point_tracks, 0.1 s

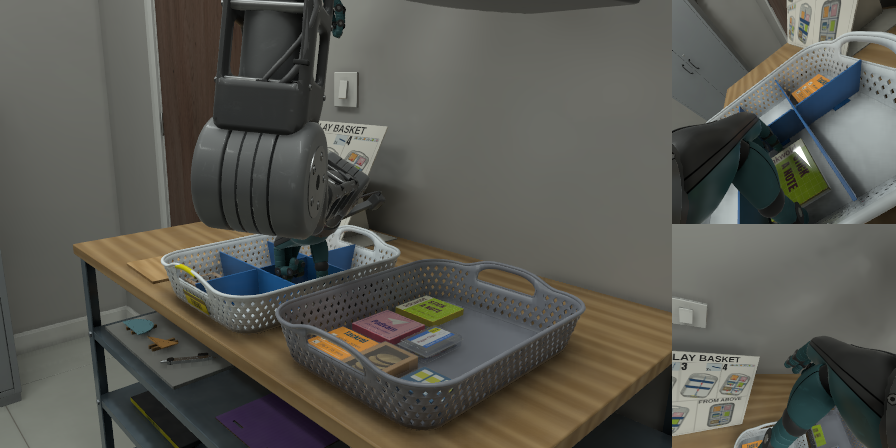R -56 -386 1123, -8 95 30, 99 3 15, 96, tips 15 -12 123, 21 106 124, 4 106 125, -13 107 122. L -54 109 963, 0 97 25, 65 19 -73, 56, tips 15 1 124, 15 -95 125, 6 -44 72, -10 -40 64. Base. Camera 367, 0 -97 -25
0: (310.2, -38.9, 1.087)
1: (276.9, 25.0, 1.114)
2: (335.5, 29.8, 1.132)
3: (0.015, -0.012, 0.123)
4: (0.021, 0.106, 0.124)
5: (0.004, 0.106, 0.125)
6: (-0.013, 0.107, 0.122)
10: (302.0, 218.6, 0.934)
11: (317.0, 293.7, 0.936)
12: (289.7, 281.7, 0.991)
13: (0.015, 0.001, 0.124)
14: (0.015, -0.095, 0.125)
15: (0.006, -0.044, 0.072)
16: (-0.010, -0.040, 0.064)
base: (0.000, 0.000, 0.000)

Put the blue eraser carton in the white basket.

0: (310.2, -38.9, 1.087)
1: (276.9, 24.9, 1.114)
2: (335.4, 29.8, 1.132)
10: (301.8, 201.3, 0.927)
11: (316.9, 277.0, 0.928)
12: (289.4, 265.9, 0.984)
15: (0.006, -0.044, 0.074)
16: (-0.010, -0.040, 0.065)
